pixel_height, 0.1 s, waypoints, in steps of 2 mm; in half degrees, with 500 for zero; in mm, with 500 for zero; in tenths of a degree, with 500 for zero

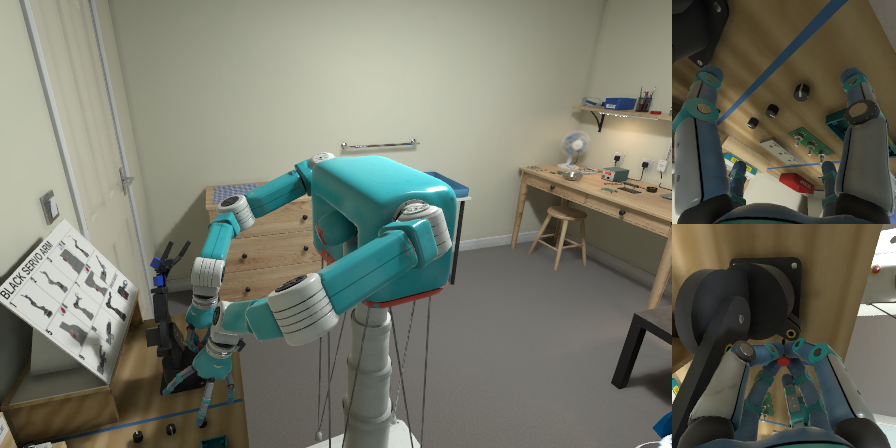R -352 678 835, -20 98 -4, 86 16 -48, 8, tips 0 -9 122, 8 0 123, 0 12 123, -13 0 123. L -313 711 699, -40 91 -12, 87 42 27, 126, tips 0 73 123, 76 0 121, 0 -73 123, -73 0 123. Base. Camera 1595, 0 38 93, 100 0 0

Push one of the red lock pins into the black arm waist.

R199344459499500500492t499506497i490502494m497484491r517501490 L198383464495501517500i497500502 B500500500
